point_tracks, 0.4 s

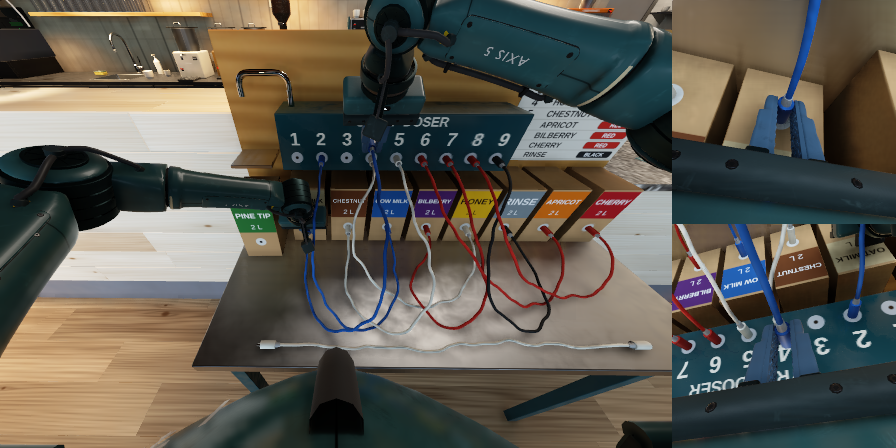R 68 -149 419, 1 32 95, -100 0 1, 14. L -79 16 643, 1 33 94, -100 0 1, 15. Base. Head 0 41. Camera 1303, 0 -75 -66
0: (383.2, 85.9, 0.306)
1: (380.2, 143.5, 0.419)
2: (362.0, 143.7, 0.420)
10: (301.1, 213.1, 0.530)
11: (301.3, 228.6, 0.643)
12: (313.4, 228.6, 0.643)
base: (0.000, 0.000, 0.000)
head: (0.001, 0.721)

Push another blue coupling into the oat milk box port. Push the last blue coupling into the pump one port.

0: (383.0, 86.4, 0.308)
1: (376.3, 143.7, 0.421)
2: (365.7, 143.8, 0.422)
10: (300.9, 215.6, 0.527)
11: (303.6, 229.7, 0.641)
12: (310.8, 229.7, 0.641)
base: (0.000, 0.000, -0.001)
